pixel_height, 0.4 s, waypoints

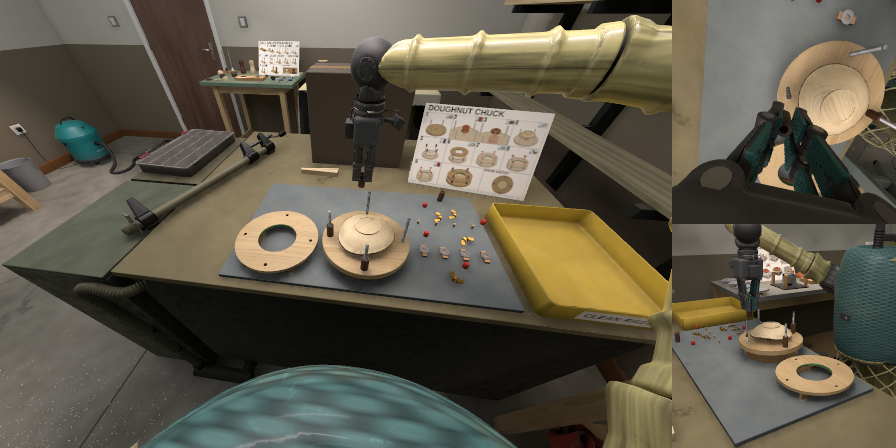R 69 305 518, -1 100 1, -13 1 -99, 13. Camera 516, 0 69 73, 100 0 0

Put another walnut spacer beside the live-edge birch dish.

R371174204500500500495
